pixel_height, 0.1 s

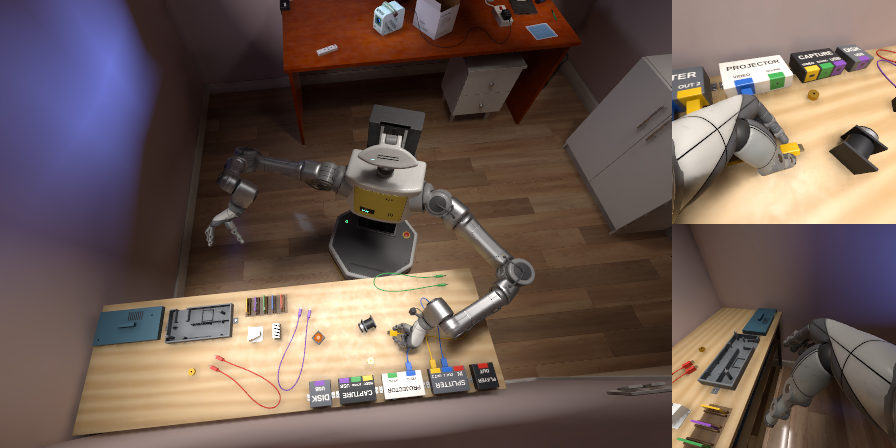R -466 1092 480, 0 82 -57, -100 0 1, 104, tips 9 -10 133, 25 112 135, 6 113 135, -11 113 131. L 197 1316 165, -56 79 25, 4 -27 96, 9, tips 15 -32 135, 16 -68 135, 7 -47 80, -11 -43 71. Base. Camera 1335, -3 89 45, 100 3 0

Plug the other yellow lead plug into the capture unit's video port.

R225241244i500500500m500500500r500500500 L394332017488500500491t501494498i500503500m500500499r500500499 B500500500
